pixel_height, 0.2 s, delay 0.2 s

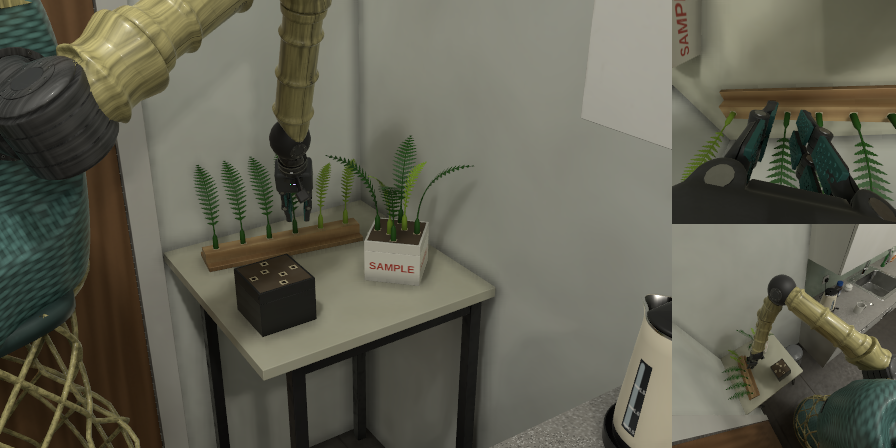R -108 759 1646, 1 90 44, -100 1 0, 28. Base. Camera 893, -1 44 90, 100 3 0

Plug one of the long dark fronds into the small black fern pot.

R295213102500497499500 B500500500
